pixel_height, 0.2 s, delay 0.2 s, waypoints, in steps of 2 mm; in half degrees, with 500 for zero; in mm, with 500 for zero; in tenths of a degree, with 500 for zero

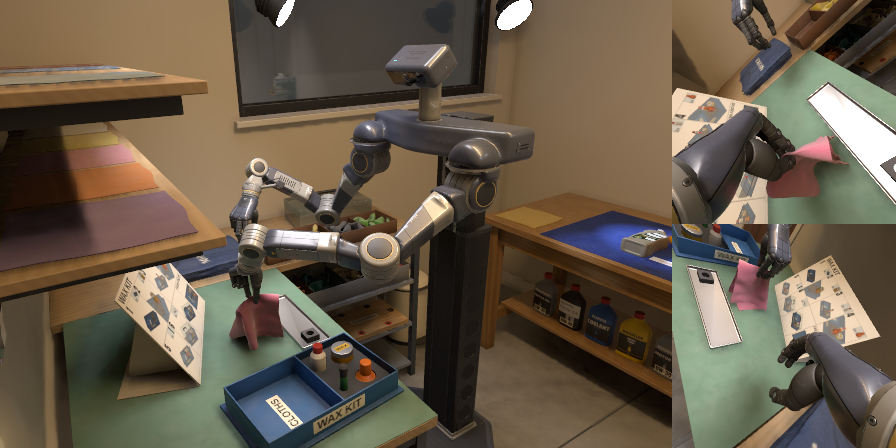R -306 594 1462, 0 100 0, -33 0 -94, 40, tips 15 19 125, 24 74 126, 6 75 126, -10 40 66, -22 39 60. L -245 640 1147, 0 100 0, 46 0 -89, 0, tips 16 -31 124, 22 -47 125, 5 -46 125, -10 -43 56, -22 -42 51. Base. Camera 1576, -1 35 94, 100 3 0

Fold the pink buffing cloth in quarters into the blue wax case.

R248237491500499500501t500500500i500500500m500500500r500500500l500500500 L251285485500499499499t501484495i499506498m500505497r500500500l500500500 B500500500
